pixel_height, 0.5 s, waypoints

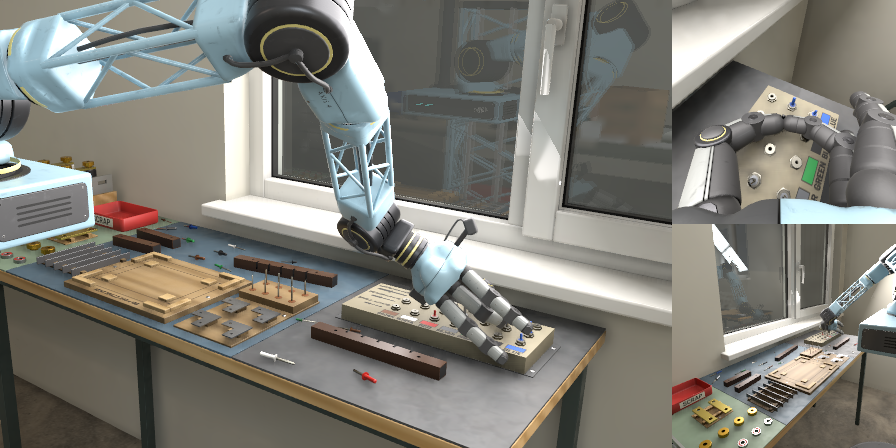R 292 456 1062, 83 52 -21, -21 -5 -98, 0, tips 0 -12 158, 30 94 177, 0 8 160, -30 97 176. Camera 509, 1 27 96, 100 -2 0

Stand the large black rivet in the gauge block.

R506314057500500500514t500493501i500524486m500509500r500524484
